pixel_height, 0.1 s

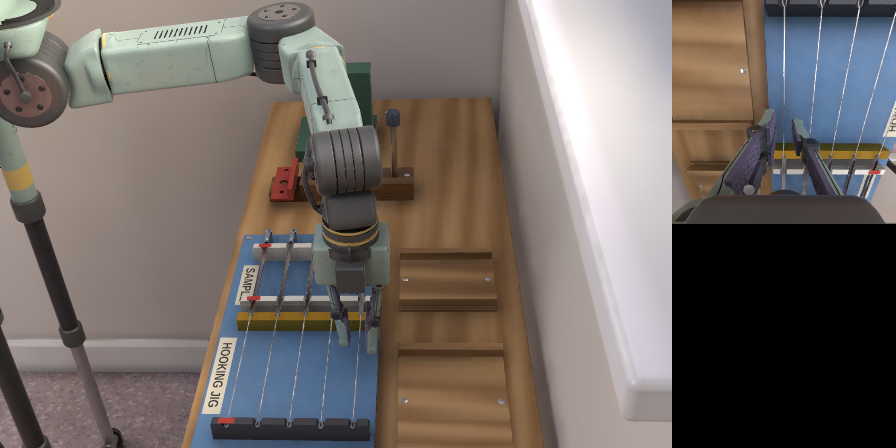R -20 741 797, 0 100 0, -100 0 7, 20. Camera 785, -4 59 81, 100 6 0

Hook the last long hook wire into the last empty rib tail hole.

R346307082500500500500
